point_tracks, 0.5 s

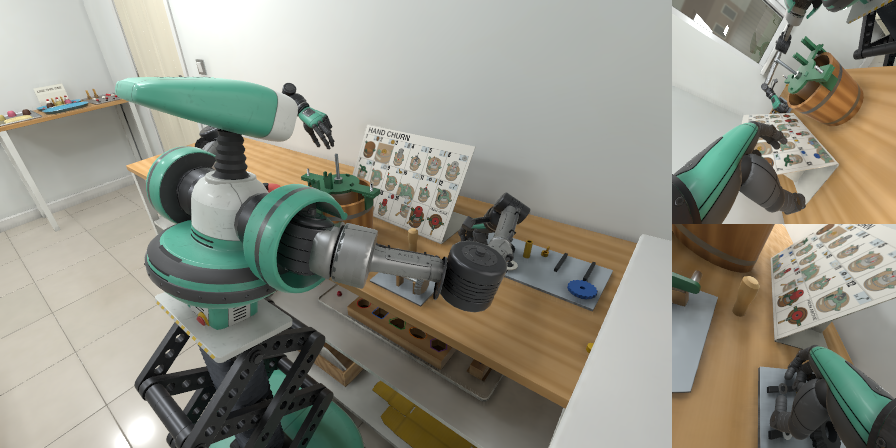R 388 82 1072, 8 85 52, -29 -48 83, 13, tips 17 27 107, 17 67 108, 6 43 75, -10 40 66, -21 40 59. L -45 -287 1344, 45 78 44, -48 -20 85, 76, tips 16 -1 124, 24 -93 126, 6 -92 125, -10 -40 66, -21 -39 60. Base. Camera 669, -9 -85 -52
0: (474.9, 215.5, 1.009)
1: (473.7, 254.7, 1.058)
2: (466.8, 248.4, 1.086)
3: (0.017, 0.027, 0.107)
4: (0.017, 0.067, 0.108)
5: (0.006, 0.043, 0.075)
6: (-0.010, 0.040, 0.066)
7: (-0.021, 0.040, 0.059)
10: (306.4, 112.9, 1.292)
11: (316.7, 142.9, 1.385)
12: (328.9, 143.4, 1.303)
13: (0.016, -0.001, 0.124)
14: (0.024, -0.093, 0.126)
15: (0.006, -0.092, 0.125)
16: (-0.010, -0.040, 0.066)
17: (-0.021, -0.039, 0.060)
base: (0.000, 0.000, 0.000)

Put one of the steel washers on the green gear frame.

0: (475.0, 216.0, 1.010)
1: (473.0, 254.4, 1.062)
2: (467.7, 249.5, 1.083)
3: (0.018, 0.032, 0.107)
4: (0.017, 0.062, 0.108)
7: (-0.022, 0.040, 0.059)
10: (306.4, 112.9, 1.291)
11: (316.7, 142.9, 1.385)
12: (328.8, 143.4, 1.303)
13: (0.016, -0.001, 0.125)
15: (0.006, -0.093, 0.125)
